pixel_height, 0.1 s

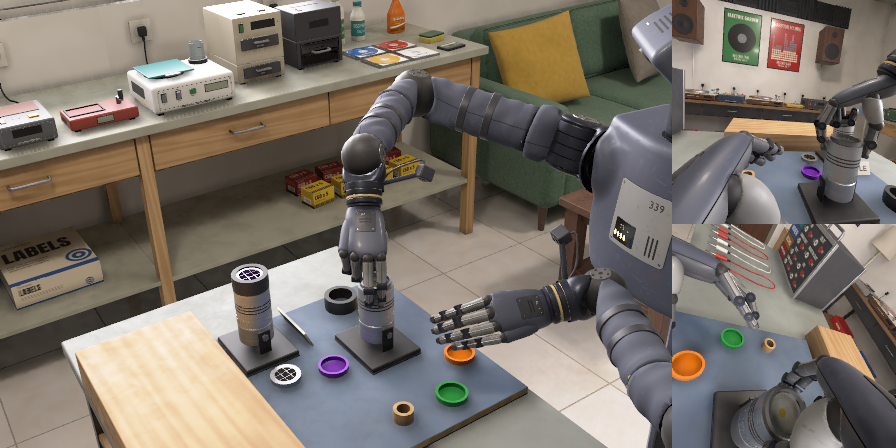R 34 681 1057, 0 100 1, -4 1 -100, 51, tips 13 13 124, 24 80 126, 5 79 125, -9 40 59, -21 39 54. L 165 706 994, -72 57 39, 67 41 63, 96, tips 15 12 123, 21 -106 124, 4 -106 125, -13 -107 122, -28 -104 102. Camera 814, -2 47 88, 100 5 0

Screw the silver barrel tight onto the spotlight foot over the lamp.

R375288133500538500486t505540488i498479496m500480494r500500499l500500499 L459319108
